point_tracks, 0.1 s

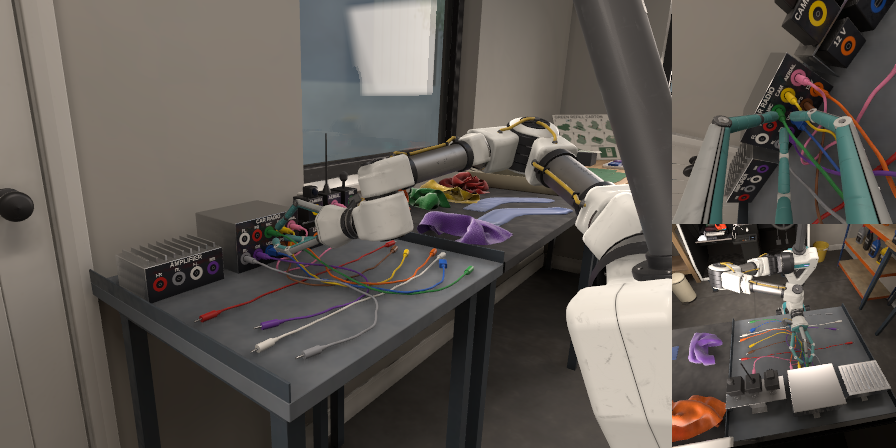R -118 24 996, -71 12 69, 23 97 6, 21, tips 0 -17 200, 14 9 199, -15 9 199. Base. Camera 357, 0 -97 -26
0: (318.9, 227.7, 0.913)
1: (278.6, 224.9, 0.995)
2: (283.0, 243.2, 0.997)
3: (0.000, -0.017, 0.200)
4: (0.014, 0.009, 0.199)
5: (-0.015, 0.009, 0.199)
base: (0.000, 0.000, 0.000)

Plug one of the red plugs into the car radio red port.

0: (318.8, 224.5, 0.911)
1: (278.5, 221.8, 0.993)
2: (282.8, 240.2, 0.995)
3: (0.000, -0.017, 0.199)
4: (0.015, 0.009, 0.199)
